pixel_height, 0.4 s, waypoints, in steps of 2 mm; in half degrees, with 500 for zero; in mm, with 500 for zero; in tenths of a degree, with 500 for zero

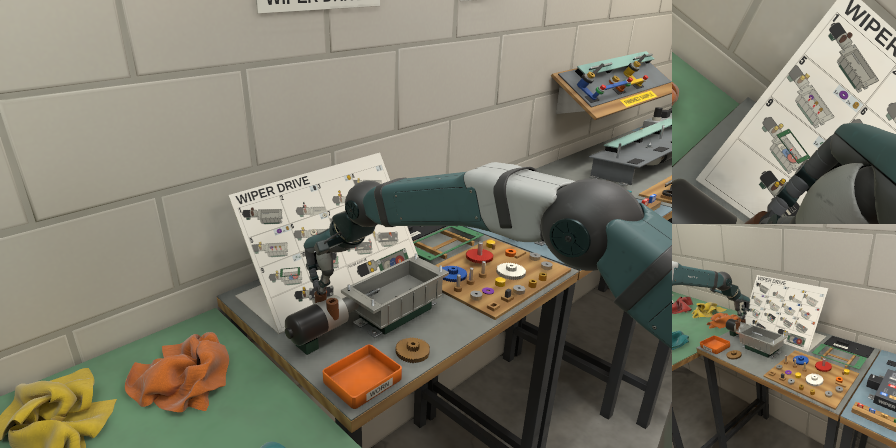R -54 509 834, -8 100 -1, -57 -4 82, 0, tips 15 38 124, 16 56 125, 6 45 63. Base. Camera 1472, -2 41 91, 100 4 0

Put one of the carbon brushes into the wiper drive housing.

R318285480500500500500t502512496i502487495m500500501 B500500500
